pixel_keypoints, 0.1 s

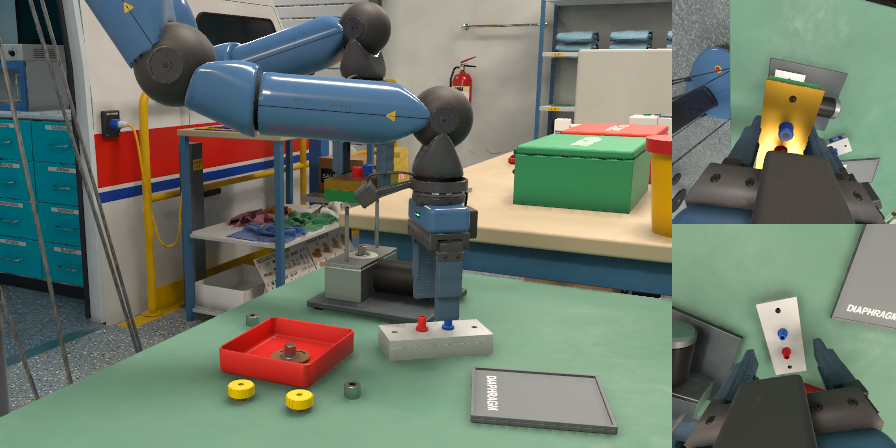R 123 93 947, 0 98 20, 18 20 -96, 80. L 40 -60 1132, -1 98 20, 89 10 -45, 58. Base. Camera 347, 0 -98 -20

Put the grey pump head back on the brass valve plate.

R599467500586592500609627500 L526317500545442502505437498 B500500500
